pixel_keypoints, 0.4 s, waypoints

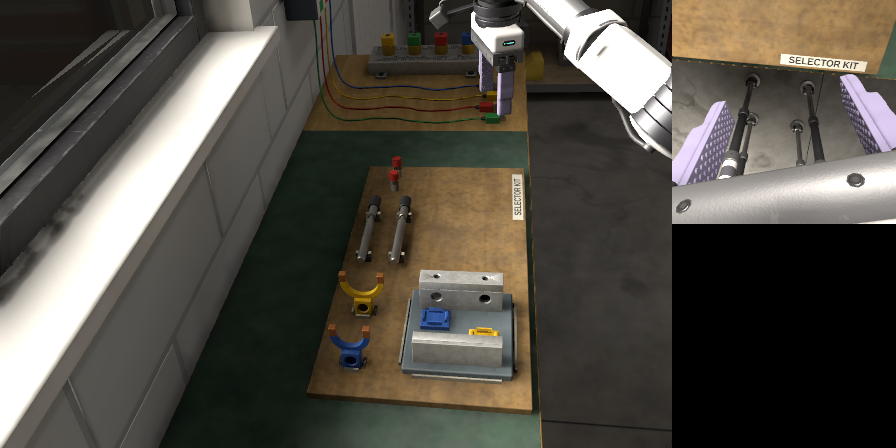R 250 -203 1184, 10 82 57, -14 -55 82, 79. Camera 782, -9 -82 -57

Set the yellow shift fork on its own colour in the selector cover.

R617255472639383477596350470
